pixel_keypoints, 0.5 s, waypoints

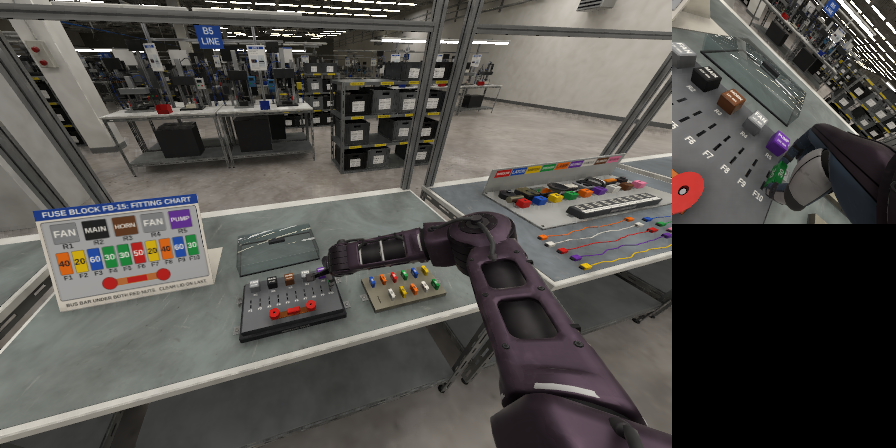R -20 169 676, 0 81 58, -26 -56 79, 14, tips 13 21 104, 12 56 106, 5 38 52, -8 35 47, -18 35 43. Base. Head -14 35. Camera 600, 0 -81 -58

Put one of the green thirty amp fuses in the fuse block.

R492540509493587516491580500t503528489i506469486m500499501r500499501l501499501 B500500500 E499500
